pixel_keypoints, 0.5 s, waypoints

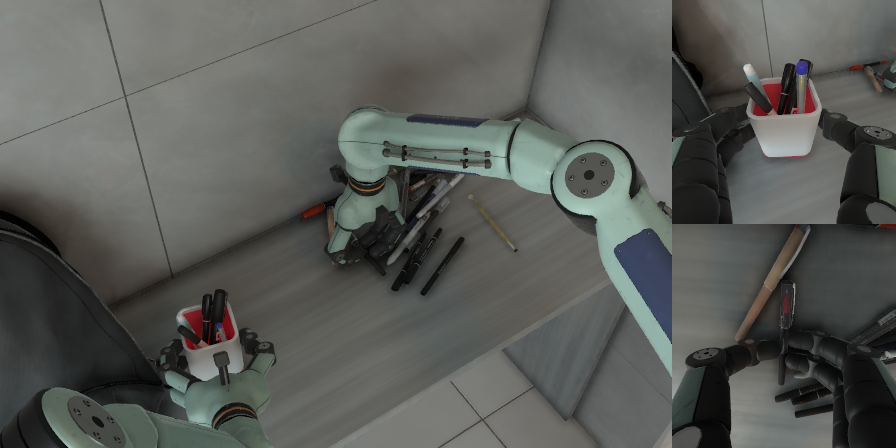R 49 51 1400, 0 65 76, 82 -44 38, 5, tips 0 -15 159, 15 13 160, -15 13 160. L -185 186 1197, -29 -39 87, 95 -25 21, 77, tips 0 51 177, 15 -48 178, -15 -48 178. Camera 1105, 0 -65 -76

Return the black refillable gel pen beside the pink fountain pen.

R529474500519548499534535501t500495500i500505500m500505500 L390753500403672499349695501t500484498i500511499m500511499
